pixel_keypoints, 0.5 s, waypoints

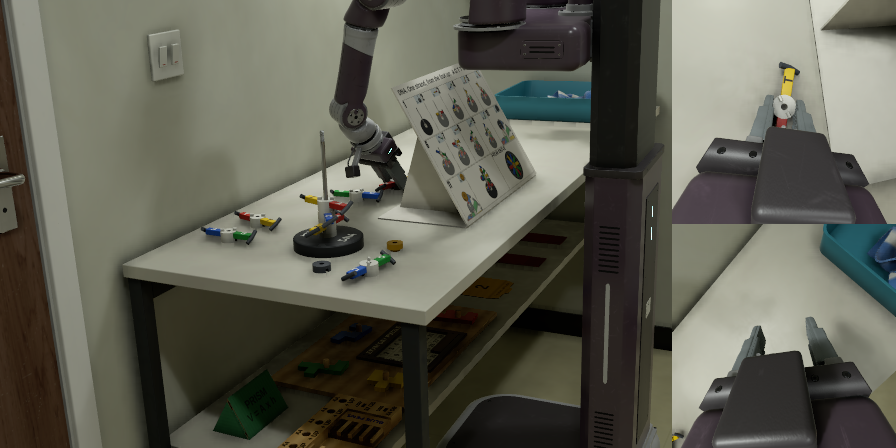R 446 -425 2485, -19 62 76, 92 -17 36, 60. L 133 -97 2103, 48 61 63, 69 18 -70, 30. Base. Camera 1350, -6 -95 -29

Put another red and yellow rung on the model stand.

R683204500655260500680255500 L533371497560426502553424493 B500500500
